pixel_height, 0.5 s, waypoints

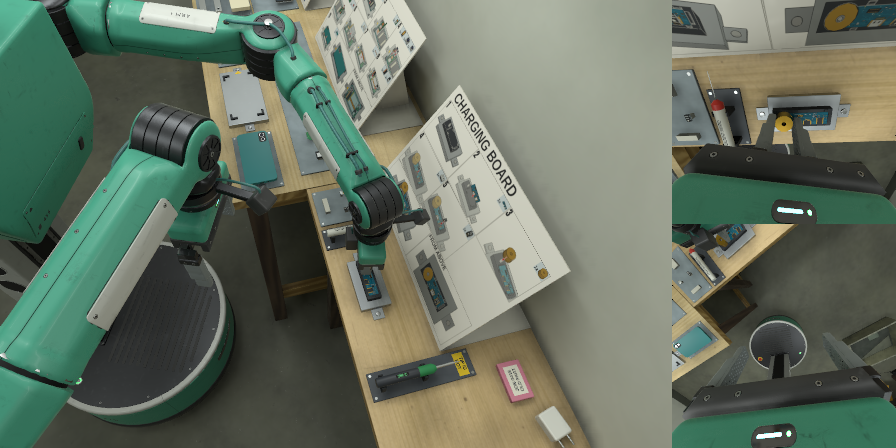R -165 579 342, 0 100 0, -13 0 -99, 110. L 73 832 447, -1 100 1, 3 1 -100, 25. Base. Camera 876, 1 84 54, 100 -2 0

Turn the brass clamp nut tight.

R215241296500500500500 L365261043500500500510 B500500500
